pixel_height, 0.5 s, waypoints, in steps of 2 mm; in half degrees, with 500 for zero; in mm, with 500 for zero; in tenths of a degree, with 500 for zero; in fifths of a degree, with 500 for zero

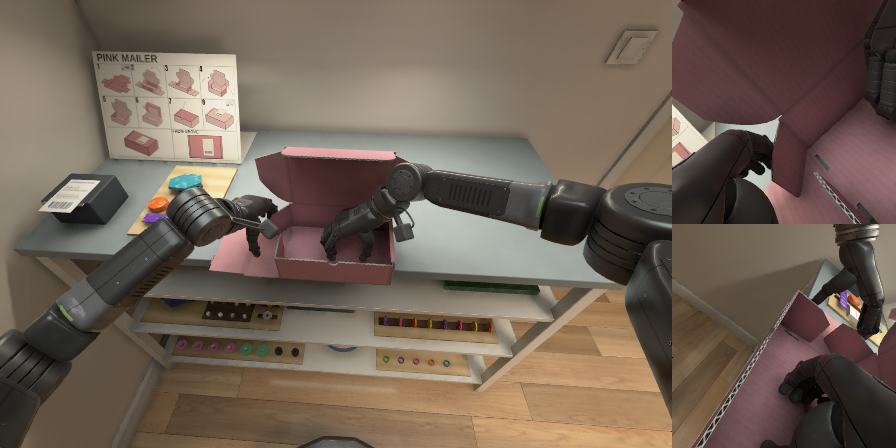R 30 532 412, 0 100 -3, -100 0 7, 50, tips 16 18 124, 21 83 125, 4 82 124, -12 88 122, -27 89 109. L -159 507 454, 5 99 14, -26 15 -95, 84, tips 15 3 124, 20 -97 125, 4 -96 125, -13 -97 122, -27 -97 106. Base. Head 2 45. Camera 1409, 0 72 69, 100 0 0

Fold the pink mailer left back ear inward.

R350260430499500500514t499490501i500503500m500504501r500500500l500499500 L293238451484479504504t500503500i502498501m500497500r500497500l499498498 B500500500 E499499
